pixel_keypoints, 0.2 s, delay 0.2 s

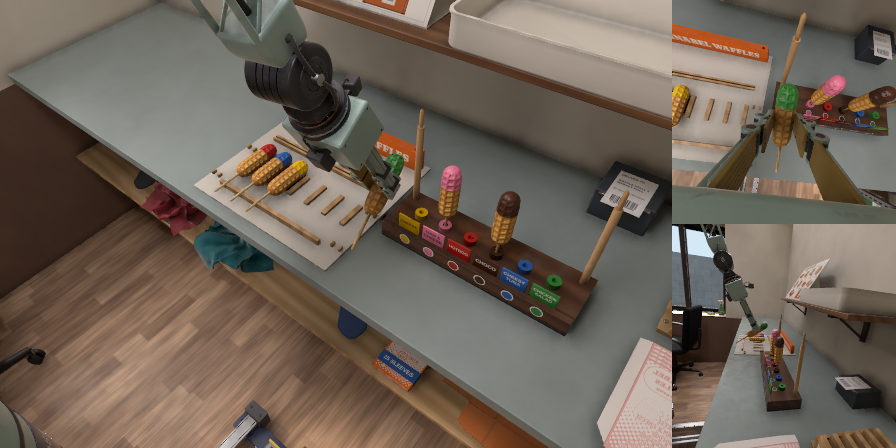R 79 -77 942, 41 35 84, 76 37 -53, 37. Camera 1622, -7 -67 -74

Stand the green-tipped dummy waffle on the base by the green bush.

R557415412576429421600444421
